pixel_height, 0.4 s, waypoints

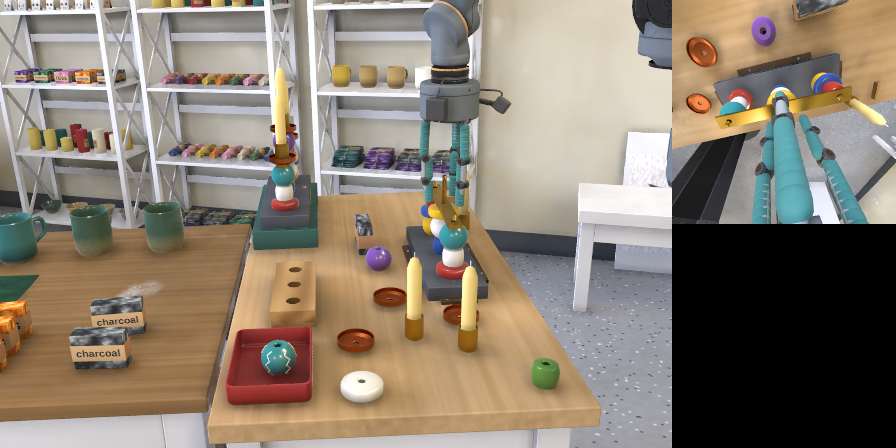R 186 381 1166, 0 100 0, -53 0 85, 50. Base. Camera 519, -1 35 94, 100 3 0

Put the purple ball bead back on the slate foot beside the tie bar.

R420188150500504500513 B500500500
